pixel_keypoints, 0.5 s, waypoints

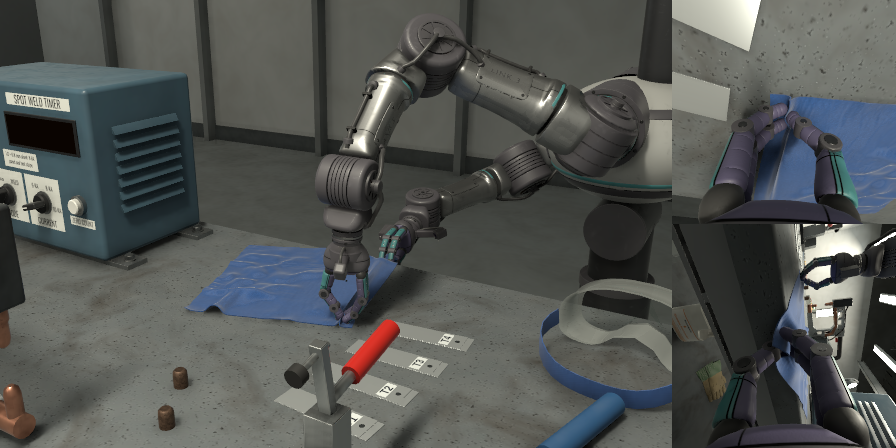R 81 55 1097, -41 46 -78, -16 -88 -44, 0, tips 0 -2 97, 8 1 97, -8 3 98. L 12 112 891, -2 94 34, -98 -9 20, 0, tips 0 7 97, 8 -3 97, -8 -2 97. Camera 1272, -2 -94 -33

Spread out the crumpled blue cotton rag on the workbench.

R576490495552551495550534495t500515491i500487493m500486493 L510491495t500483491i500512494m500511494
